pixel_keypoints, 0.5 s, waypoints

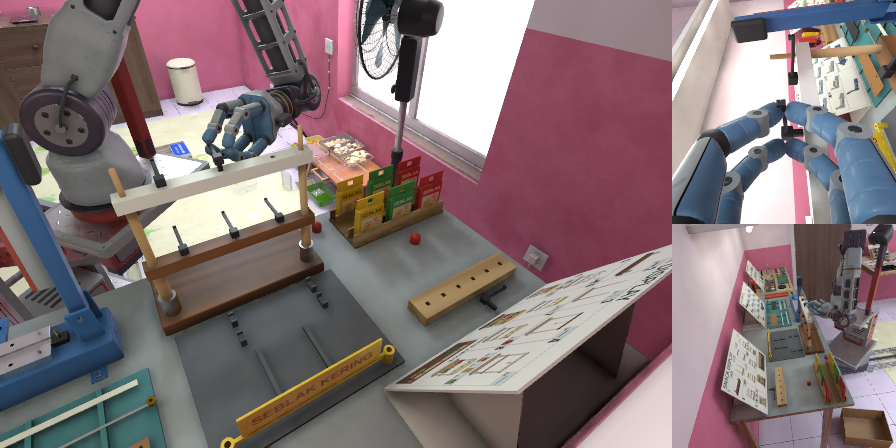R -180 -126 575, -40 57 -72, 3 79 61, 0, tips 18 -8 147, 18 9 147, -18 7 146, -18 -5 146. Base. Camera 572, 1 -77 -64

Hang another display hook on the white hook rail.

R428347509385377509389399514t500498500i500502500m500501500r500498500 B500500500
